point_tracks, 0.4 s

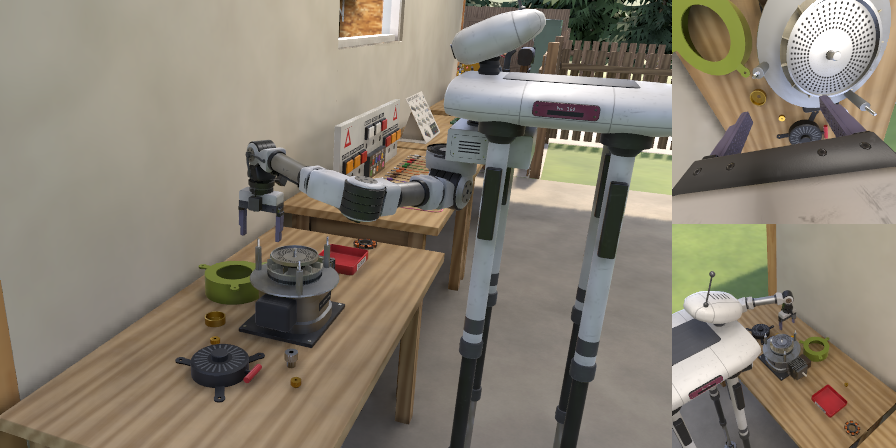R -204 26 1661, -5 94 33, 94 16 -31, 94. Base. Camera 850, 3 -94 -33
0: (260.4, 190.3, 1.622)
1: (241.1, 229.2, 1.679)
2: (278.9, 236.3, 1.644)
base: (0.000, 0.000, 0.000)

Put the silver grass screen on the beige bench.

0: (293.5, 196.0, 1.641)
1: (273.7, 234.4, 1.699)
2: (311.8, 241.2, 1.664)
